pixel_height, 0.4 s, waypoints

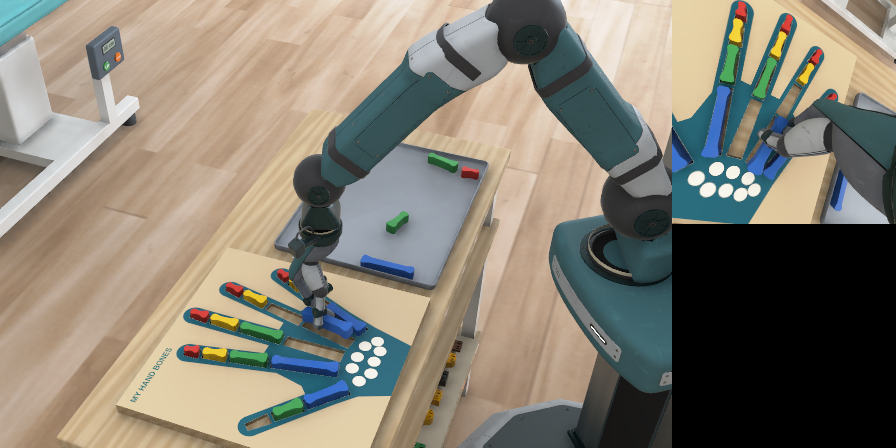R -10 955 940, 45 80 -40, -60 60 52, 0, tips 48 46 118, 20 46 120, 5 41 64. Base. Camera 1001, 0 64 77, 100 0 0

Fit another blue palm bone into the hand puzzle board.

R330311044500499500500t498502500i500500499m500499500 B500500500
